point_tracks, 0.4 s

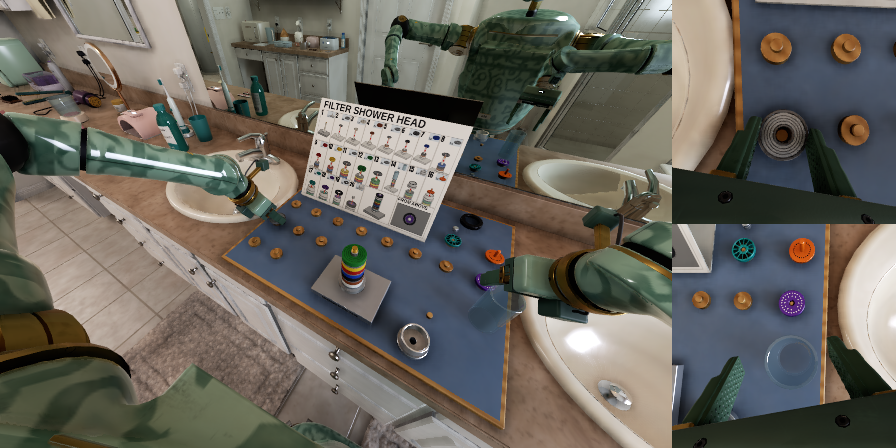R 305 105 385, 13 30 95, 96 19 -20, 80. L -175 -24 663, 35 39 85, 70 50 -52, 44. Base. Camera 493, 0 -70 -71
0: (576.5, 281.3, 0.272)
1: (482.6, 278.0, 0.395)
2: (548.6, 292.7, 0.376)
10: (247.0, 194.2, 0.561)
11: (281.3, 220.2, 0.646)
12: (269.0, 209.8, 0.679)
base: (0.000, 0.000, 0.000)

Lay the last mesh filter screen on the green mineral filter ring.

0: (577.2, 281.6, 0.271)
1: (482.9, 278.2, 0.395)
2: (549.0, 292.9, 0.375)
10: (252.3, 184.2, 0.496)
11: (289.5, 216.9, 0.576)
12: (279.0, 204.3, 0.612)
